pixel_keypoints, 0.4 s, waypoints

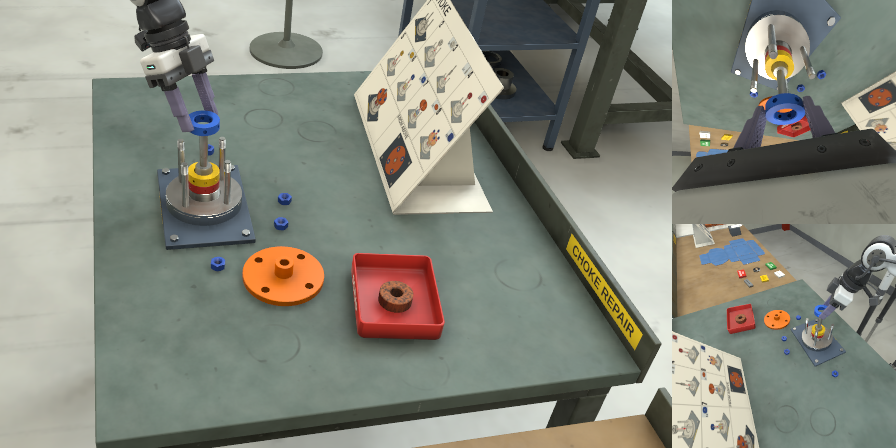R -226 -176 1326, 27 87 41, 53 -49 69, 52. Base. Camera 896, 10 -78 -62

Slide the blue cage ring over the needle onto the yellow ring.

R338267519350380521374357515 B500500500
